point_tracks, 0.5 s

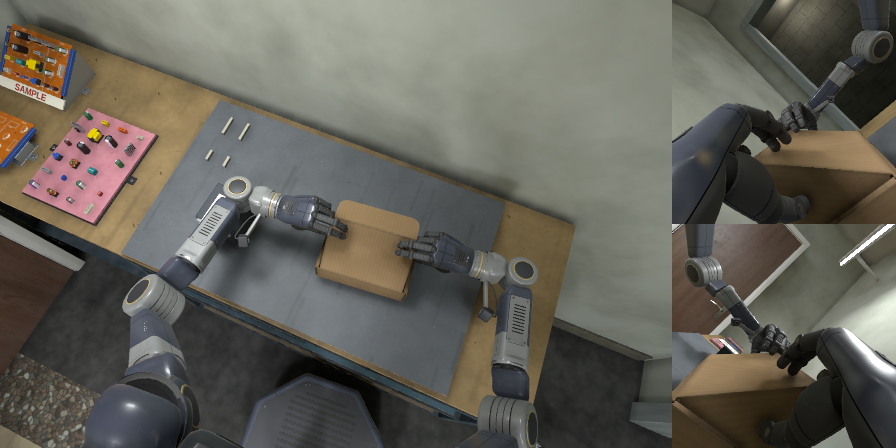R 170 71 988, -74 -8 67, -61 -36 -71, 58, tips 15 10 124, 23 82 125, 6 83 125, -10 40 66, -21 39 60. L -7 19 1007, 79 37 49, -54 2 84, 58, tips 15 -10 125, 24 -83 125, 6 -83 126, -10 -40 66, -21 -39 60. Base. Camera 1949, 0 -38 -93
0: (456.9, 260.6, 0.907)
1: (416.6, 258.6, 1.015)
2: (400.2, 248.2, 0.960)
3: (0.015, 0.010, 0.124)
4: (0.023, 0.082, 0.125)
5: (0.006, 0.083, 0.125)
6: (-0.010, 0.040, 0.066)
7: (-0.021, 0.039, 0.060)
10: (289.2, 211.9, 0.948)
11: (323.6, 231.2, 1.040)
12: (341.2, 231.1, 0.974)
13: (0.015, -0.010, 0.125)
14: (0.024, -0.083, 0.125)
15: (0.006, -0.083, 0.126)
16: (-0.010, -0.040, 0.066)
17: (-0.021, -0.039, 0.060)
base: (0.000, 0.000, 0.000)

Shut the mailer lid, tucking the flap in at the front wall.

0: (456.6, 258.9, 0.910)
1: (415.8, 258.5, 1.016)
2: (400.4, 247.8, 0.965)
3: (0.016, 0.014, 0.124)
6: (-0.010, 0.040, 0.067)
10: (289.3, 211.0, 0.950)
11: (323.2, 231.7, 1.041)
12: (341.1, 230.8, 0.975)
13: (0.016, -0.010, 0.125)
14: (0.024, -0.087, 0.125)
15: (0.006, -0.087, 0.126)
16: (-0.011, -0.040, 0.065)
17: (-0.022, -0.039, 0.059)
